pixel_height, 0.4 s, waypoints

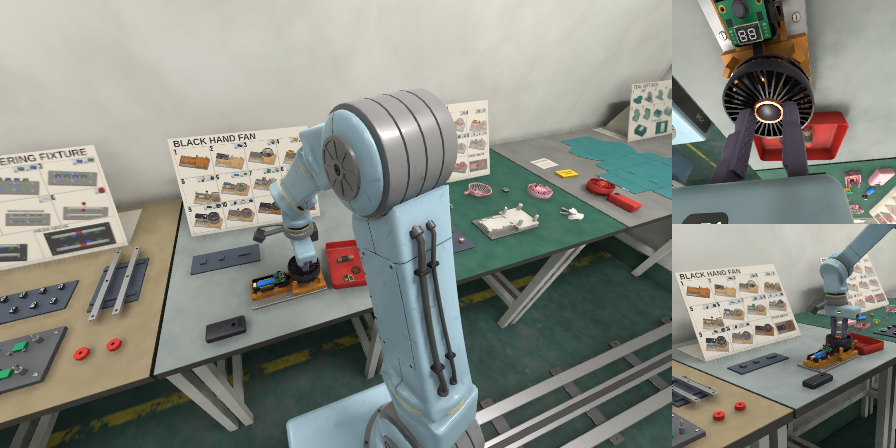R -86 502 445, 0 100 0, -32 0 95, 27. Base. Camera 584, 0 66 75, 100 0 0

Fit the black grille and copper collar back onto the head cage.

R301258074500500500491 B500500500
